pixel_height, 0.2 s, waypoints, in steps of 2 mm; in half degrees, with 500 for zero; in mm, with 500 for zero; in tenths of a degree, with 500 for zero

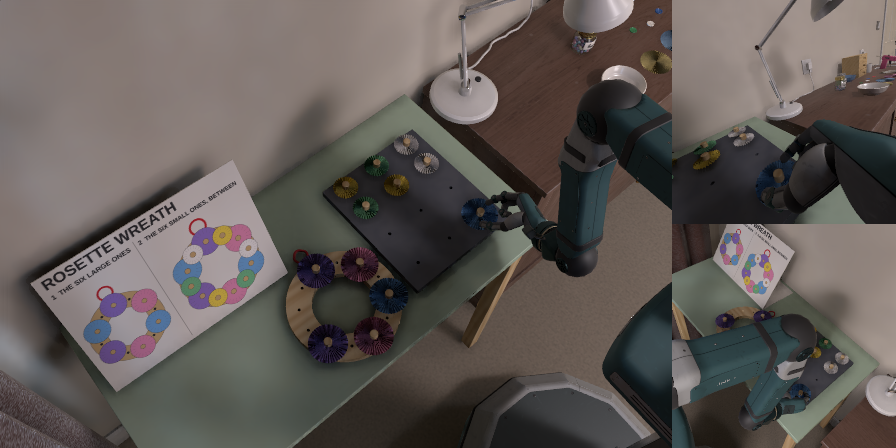R 326 1274 736, -76 60 26, 32 0 95, 27, tips 16 18 124, 15 75 125, 6 44 74. Base. Camera 2132, 0 87 49, 100 1 0

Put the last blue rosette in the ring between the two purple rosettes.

R487211428500500500499t500503500i500497500m500500500 B500500500
